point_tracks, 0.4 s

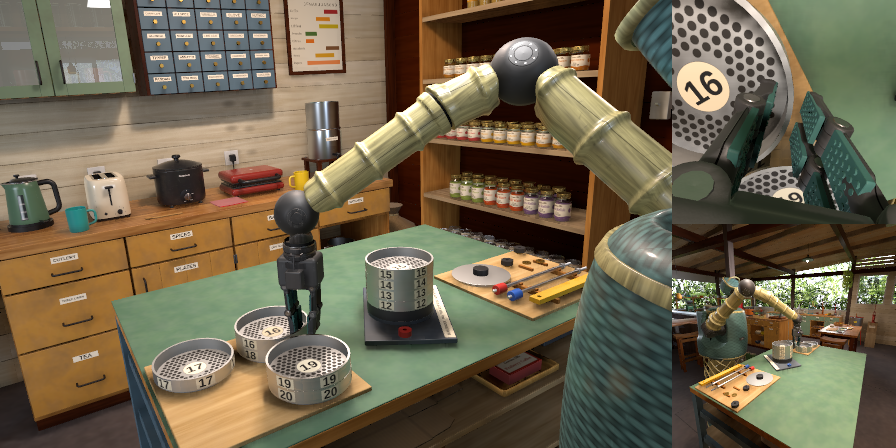R -63 201 1007, 5 96 27, 97 2 -25, 24. Camera 529, -6 -96 -27
0: (299.7, 266.5, 0.975)
1: (293.5, 321.3, 1.013)
2: (314.3, 322.7, 1.002)

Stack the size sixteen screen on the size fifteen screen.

0: (299.9, 267.1, 0.975)
1: (299.1, 322.2, 1.009)
2: (308.7, 322.9, 1.005)
